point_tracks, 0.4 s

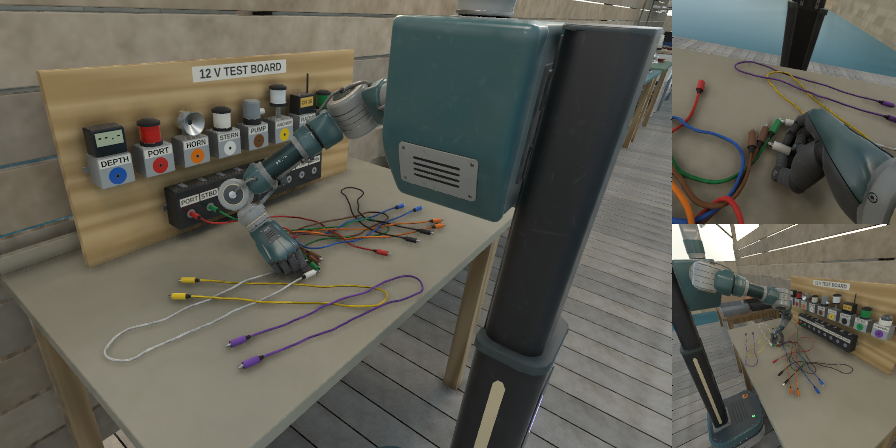R -89 102 1016, 31 69 65, 58 40 -71, 6, tips 18 31 106, 19 60 107, 6 44 74, -10 40 66, -21 39 60. Base. Camera 557, 5 -89 -46
0: (276.8, 231.7, 0.938)
1: (294.3, 263.7, 1.025)
2: (299.9, 268.9, 1.006)
3: (0.018, 0.031, 0.106)
4: (0.019, 0.060, 0.107)
5: (0.006, 0.044, 0.074)
6: (-0.010, 0.040, 0.066)
7: (-0.021, 0.039, 0.060)
base: (0.000, 0.000, 0.000)

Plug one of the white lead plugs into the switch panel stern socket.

0: (276.8, 232.0, 0.938)
1: (295.0, 264.6, 1.023)
2: (299.4, 268.6, 1.009)
3: (0.017, 0.035, 0.106)
4: (0.019, 0.056, 0.107)
